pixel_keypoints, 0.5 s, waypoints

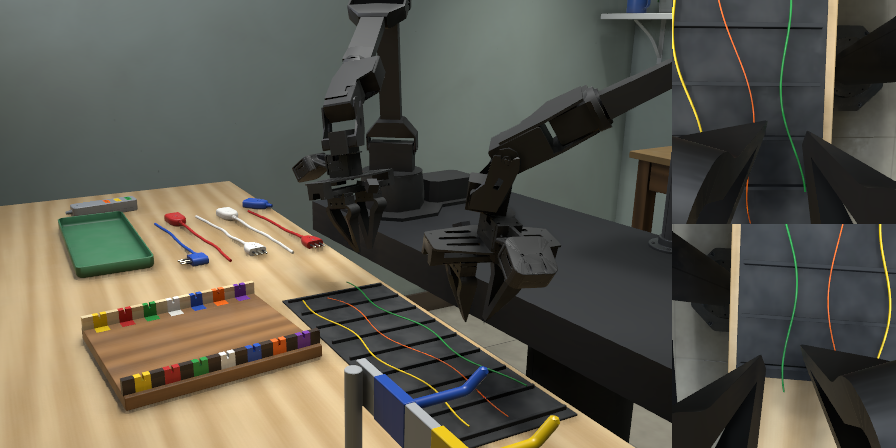R 38 28 1078, 14 98 12, -72 19 -67, 24. L 168 106 850, -7 89 45, 98 -2 20, 24. Camera 420, -1 -96 -28

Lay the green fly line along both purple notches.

R515453516538565505513573514 L661539508653660517624670505
